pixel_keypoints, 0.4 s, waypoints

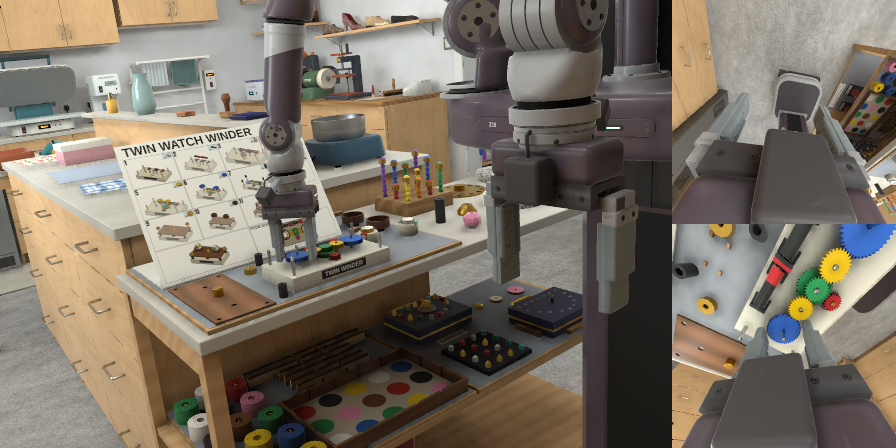R -73 54 1121, 10 96 27, 98 -5 -19, 50. L 191 49 529, 11 96 26, -60 -15 79, 94. Base. Camera 401, -10 -96 -26

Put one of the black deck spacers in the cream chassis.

R451440497440536497477534497 L715377500664561500780605500 B500500500
